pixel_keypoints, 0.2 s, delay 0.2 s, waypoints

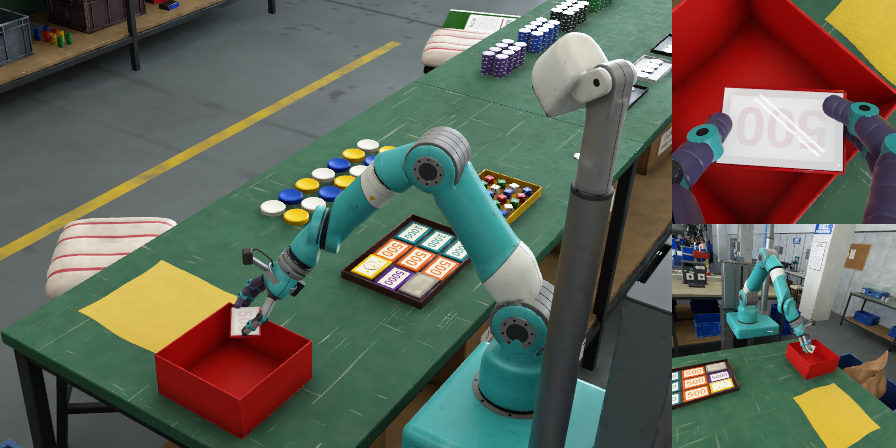R -164 166 1706, -66 69 31, -17 -53 83, 63, tips 0 -40 122, 10 30 123, -10 44 123. Camera 1973, 2 -86 -52

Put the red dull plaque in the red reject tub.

R426627494386712497383675490t500509499i500500500m500487500
